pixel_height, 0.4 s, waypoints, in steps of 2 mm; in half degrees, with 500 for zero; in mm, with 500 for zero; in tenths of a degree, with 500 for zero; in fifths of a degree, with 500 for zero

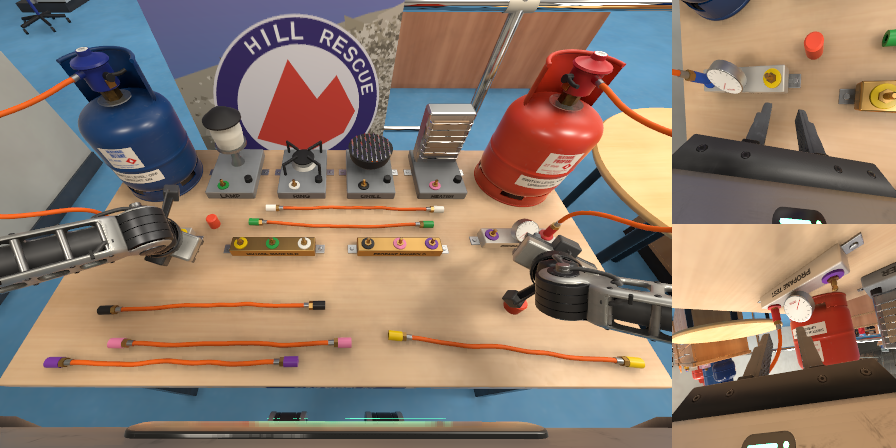R 427 479 293, 52 50 69, -80 0 60, 34. L -343 522 314, -28 88 39, 91 37 -18, 34. Base. Head 0 54. Camera 1324, 0 81 58, 100 0 0

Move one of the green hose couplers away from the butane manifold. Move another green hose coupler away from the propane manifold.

R520228436476532525503 L206229403467538516503 B499500500
